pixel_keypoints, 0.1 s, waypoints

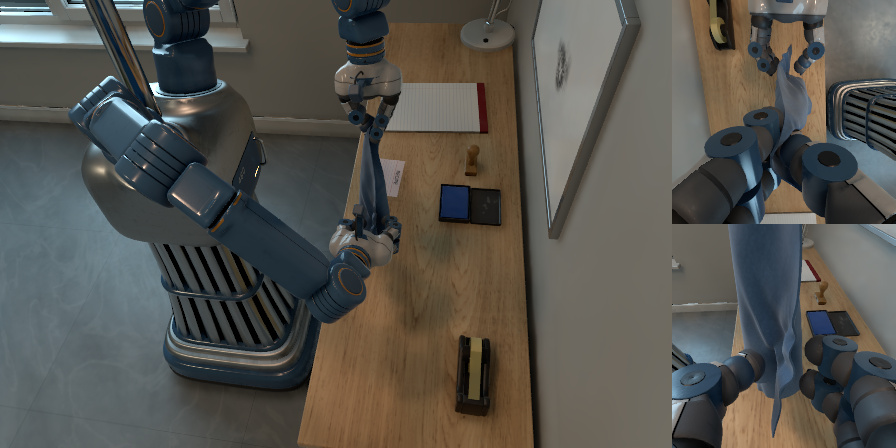R 67 8 985, 31 -44 84, 95 19 -25, 26, tips 0 -25 116, 15 24 118, -15 23 117. L 60 -165 908, 11 81 57, -97 -4 24, 0, tips 0 4 116, 17 -8 120, -17 -8 120. Camera 1811, -9 -62 -78

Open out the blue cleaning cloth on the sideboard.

R517553499525502498545509500t500506500i500494500m500495500 L529249500t500488492i498509495m502509496
